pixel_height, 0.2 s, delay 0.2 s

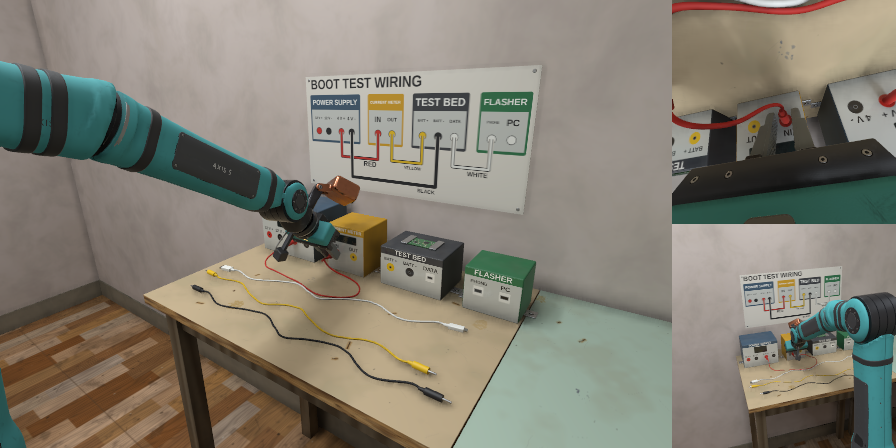R -25 382 897, 40 75 53, -80 0 60, 21. Camera 439, -1 33 95, 100 3 0

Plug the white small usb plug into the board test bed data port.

R328251062500501500505
